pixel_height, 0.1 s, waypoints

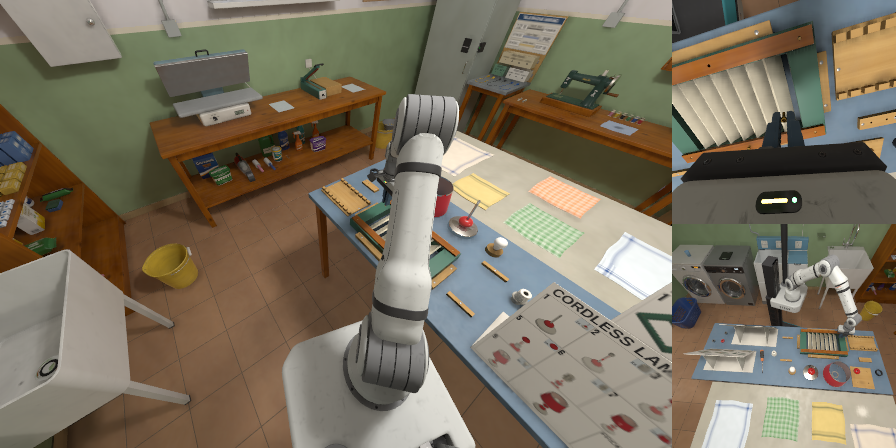R 206 630 680, 0 100 0, -43 0 90, 8. Base. Camera 772, 0 75 66, 100 0 0

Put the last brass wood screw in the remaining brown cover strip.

R385200142500500500492 B475500500
